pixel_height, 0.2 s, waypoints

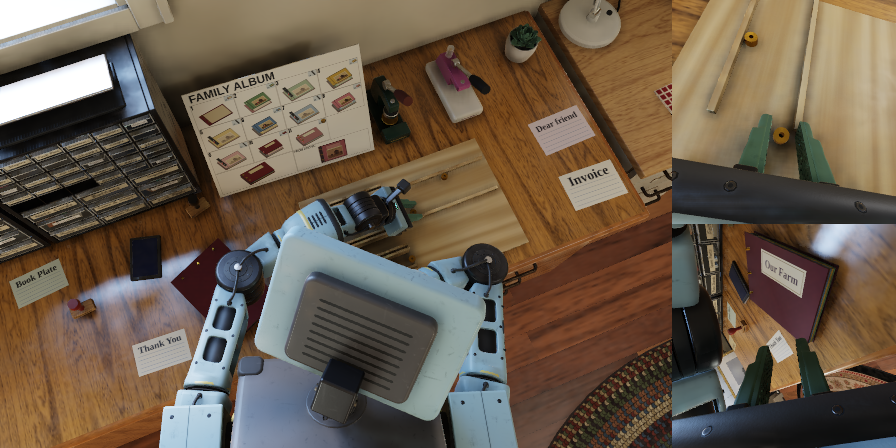R -129 1295 232, -75 62 22, 60 78 -17, 26. L 192 1409 517, 66 71 27, 38 0 -92, 26. Base. Camera 1435, 0 95 32, 100 0 0

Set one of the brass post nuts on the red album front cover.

R276315140500500500500 L413210023500499500474 B501500500
